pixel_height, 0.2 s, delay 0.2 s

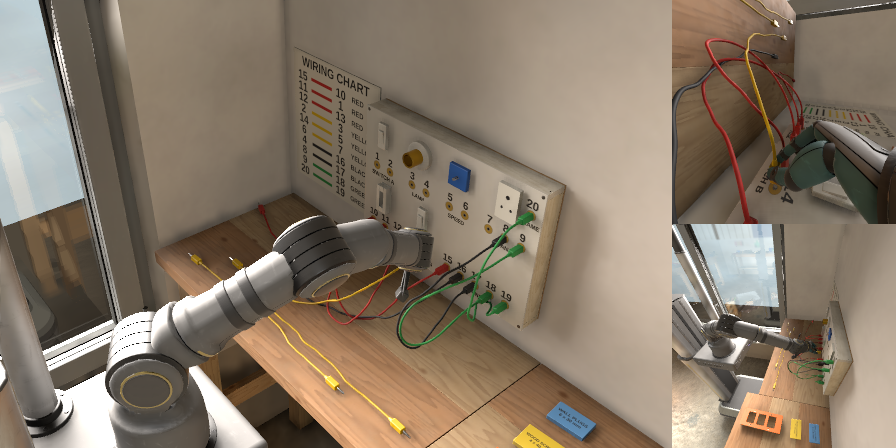R 150 863 1128, 53 71 47, -67 0 75, 1, tips 14 30 105, 15 49 106, 6 38 53. Base. Camera 993, 0 57 82, 100 0 0

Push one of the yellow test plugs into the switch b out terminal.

R415257130501500500499t500515494i501484493m500500500
